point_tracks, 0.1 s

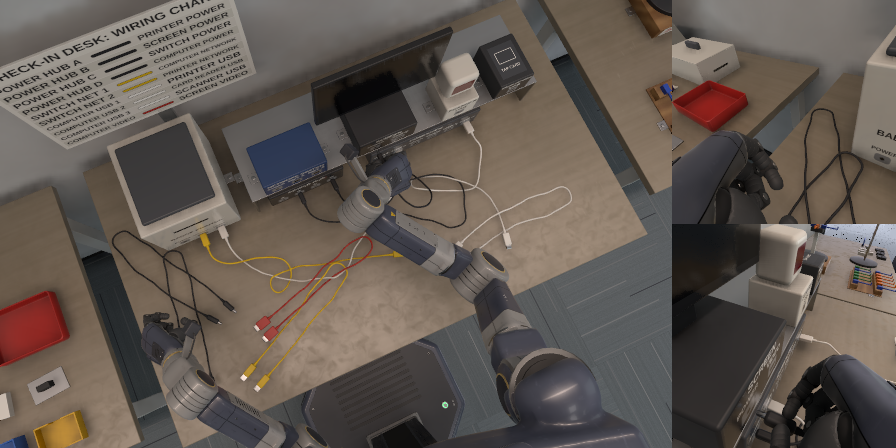R 100 -138 1164, -20 -24 95, 90 -43 8, 0, tips 20 38 107, 18 61 108, 6 45 62, -11 42 56, -22 42 51. L -337 198 1104, 10 -29 95, 98 21 -4, 13, tips 17 -27 107, 17 -67 108, 7 -43 74, -10 -40 66, -22 -39 59. Base. Camera 1996, 0 -19 -98
0: (396.6, 168.9, 1.050)
1: (375.7, 163.1, 1.163)
2: (383.7, 159.4, 1.165)
3: (0.020, 0.038, 0.107)
4: (0.018, 0.061, 0.108)
5: (0.006, 0.045, 0.062)
6: (-0.011, 0.042, 0.056)
7: (-0.022, 0.042, 0.051)
10: (151.4, 344.9, 0.990)
11: (183.7, 317.8, 1.103)
12: (168.6, 314.4, 1.105)
13: (0.017, -0.027, 0.107)
14: (0.017, -0.067, 0.108)
15: (0.007, -0.043, 0.074)
16: (-0.010, -0.040, 0.066)
17: (-0.022, -0.039, 0.059)
base: (0.000, 0.000, 0.000)

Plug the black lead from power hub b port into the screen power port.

0: (395.2, 166.1, 1.051)
1: (374.3, 160.7, 1.164)
2: (382.3, 156.9, 1.166)
3: (0.022, 0.064, 0.086)
4: (0.025, 0.034, 0.089)
6: (-0.011, 0.043, 0.056)
10: (151.5, 344.9, 0.989)
11: (183.8, 317.9, 1.103)
12: (168.6, 314.4, 1.104)
14: (0.017, -0.068, 0.108)
15: (0.007, -0.043, 0.075)
17: (-0.022, -0.039, 0.060)
